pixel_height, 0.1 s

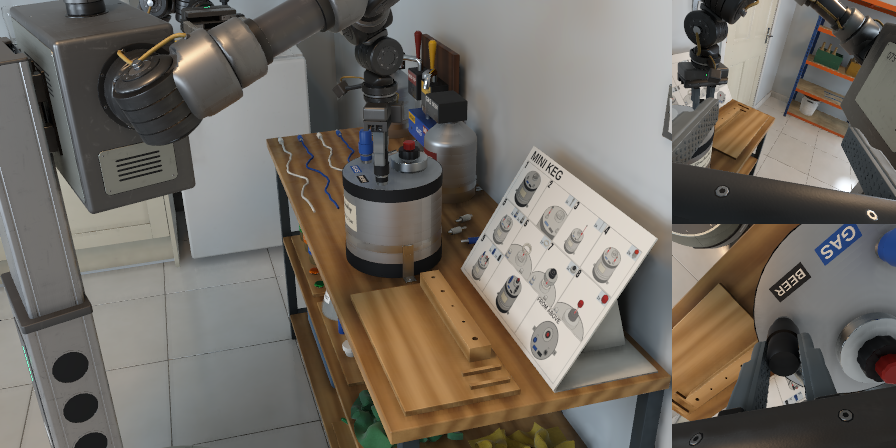R 62 569 1426, 0 100 0, 23 0 97, 25. L -252 346 1614, 47 11 -87, -87 -7 -48, 110. Camera 833, -2 45 89, 100 5 0

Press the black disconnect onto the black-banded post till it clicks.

R380156264500500500520 L224031487
